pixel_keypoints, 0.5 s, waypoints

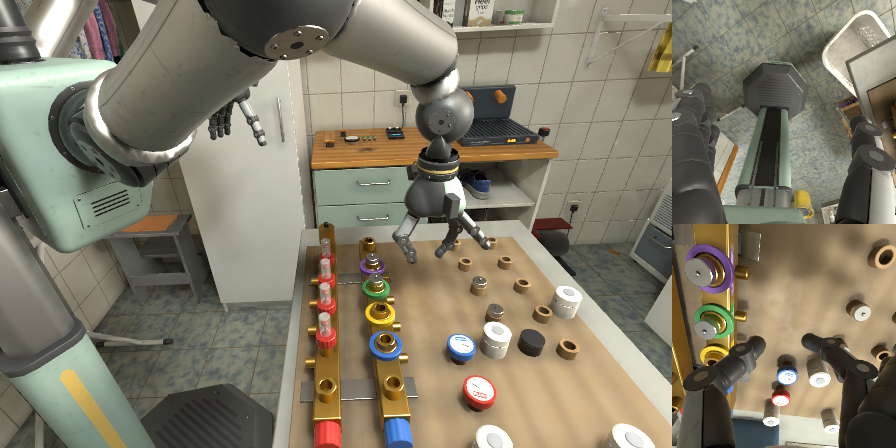R 158 49 593, 4 85 52, 96 -18 22, 34, tips 0 -27 145, 23 102 129, 0 25 146, -23 100 132. L -241 -221 854, 4 85 52, 83 26 -49, 126, tips 0 76 145, 23 -74 147, 0 -74 147, -23 -74 147. Base. Camera 482, -4 -85 -52

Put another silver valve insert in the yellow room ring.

R658478582630565577659558570t500500500i500500500m500500500r500503497 L394290499 B500500500
